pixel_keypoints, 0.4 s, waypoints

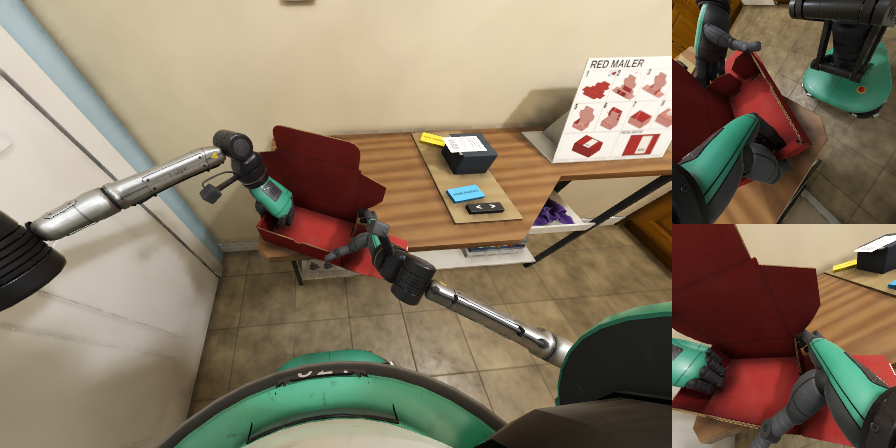R 14 25 548, -76 8 64, 43 -68 60, 96, tips 24 -36 107, 21 129 108, 4 129 109, -12 127 108, -30 122 87. L -171 -2 589, -32 46 83, -89 -45 -10, 5, tips 13 -37 123, 16 -56 124, 4 -58 123, -12 -60 120, -28 -57 109. Base. Head -6 49. Camera 1328, 1 -59 -81

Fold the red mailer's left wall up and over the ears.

R548512514495543516514493512t485500497i499502499m500501498r499503496l499502497 L439461508431497507437501505t506471487i504519492m500503499r500501500l500499500 B500500500 E503499
